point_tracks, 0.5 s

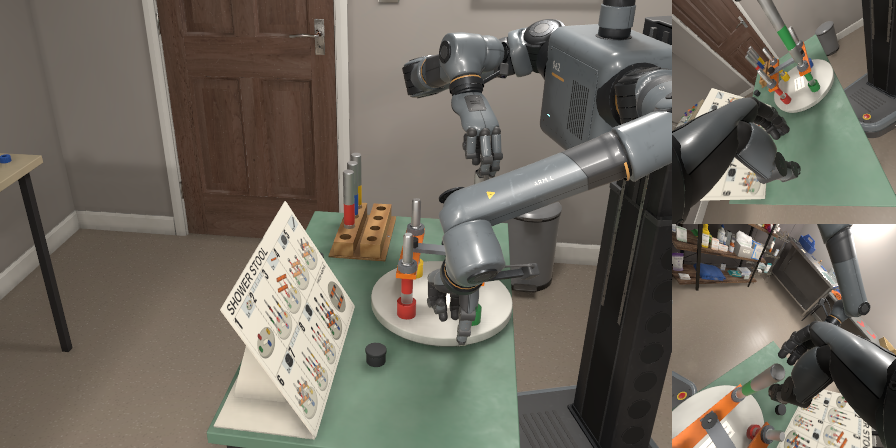R 282 -116 1345, 4 89 45, 16 44 -88, 43, tips 16 17 123, 26 77 125, 6 76 124, -13 42 62. L 199 166 1156, 3 89 46, 16 45 -88, 49, tips 17 -14 124, 26 -79 125, 6 -80 124, -13 -41 67. Base. Camera 916, -3 -89 -46
0: (484.7, 102.9, 1.291)
1: (475.3, 157.3, 1.373)
2: (486.6, 169.2, 1.317)
3: (0.016, 0.017, 0.123)
4: (0.026, 0.077, 0.125)
5: (0.006, 0.076, 0.124)
6: (-0.013, 0.042, 0.062)
10: (458.7, 260.2, 1.101)
11: (461.3, 334.9, 1.126)
12: (448.5, 311.1, 1.186)
13: (0.017, -0.014, 0.124)
14: (0.026, -0.079, 0.125)
15: (0.006, -0.080, 0.124)
16: (-0.013, -0.041, 0.067)
base: (0.000, 0.000, 0.000)

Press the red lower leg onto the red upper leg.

0: (453.7, 84.2, 1.353)
1: (445.6, 137.3, 1.435)
2: (456.7, 147.9, 1.380)
3: (0.016, 0.016, 0.123)
4: (0.026, 0.077, 0.124)
5: (0.006, 0.077, 0.124)
6: (-0.013, 0.041, 0.066)
10: (458.6, 260.1, 1.101)
11: (461.2, 334.8, 1.126)
12: (448.5, 311.0, 1.187)
13: (0.017, -0.014, 0.123)
16: (-0.013, -0.040, 0.066)
